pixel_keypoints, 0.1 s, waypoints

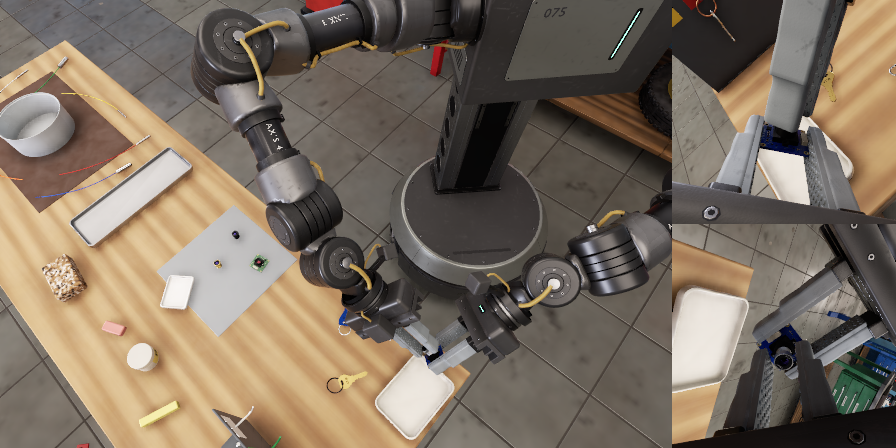R 137 190 662, 69 65 32, 67 -41 -62, 19. L 157 210 672, -73 63 28, -1 -42 91, 31. Camera 819, -6 -48 -87

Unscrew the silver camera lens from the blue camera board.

R535612500578683496593676504 L661633498595682493600709507
